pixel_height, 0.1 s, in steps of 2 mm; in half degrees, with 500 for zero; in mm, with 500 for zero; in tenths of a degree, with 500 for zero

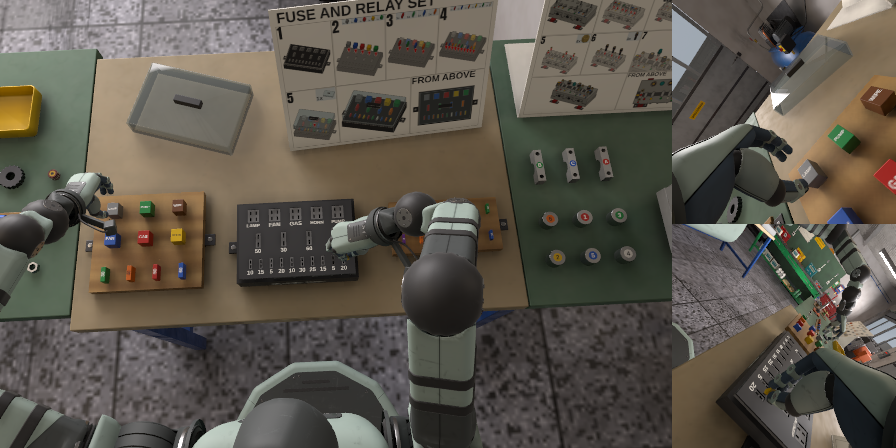R 14 951 249, -7 100 -1, -100 -7 -5, 1, tips 12 31 105, 20 43 106, 5 47 105, -8 36 47. L -456 961 356, 0 100 1, 4 1 -100, 34, tips 13 -16 104, 20 -63 105, 5 -63 105, -8 -33 55. Base. Camera 1897, -1 95 31, 100 1 0

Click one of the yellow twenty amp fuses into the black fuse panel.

R343256468500500500499t503510497i499497498m500496498r500500500 L104201468500500500501t500500500i500500500m500500500r500500500 B500500500
